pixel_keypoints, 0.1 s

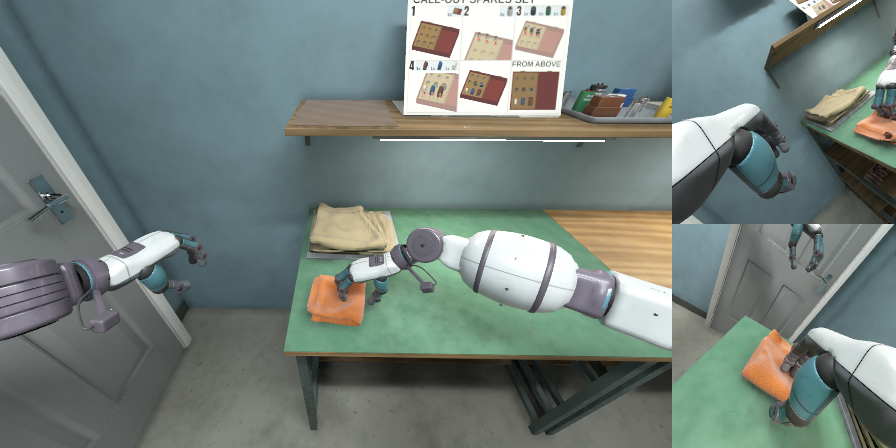R 63 206 714, -17 77 62, -98 -21 0, 56, tips 22 20 153, 29 96 155, 6 96 154. L -321 106 557, 12 49 86, -26 86 -45, 36, tips 22 -30 153, 30 -86 154, 6 -87 154. Base. Head 0 37. Camera 1402, 0 -80 -60

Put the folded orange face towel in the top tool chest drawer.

R532565502532610502509603502t500504500i500497500m500497500 L313538501347590498362550503t500500500i500500500m500499500 B500500500
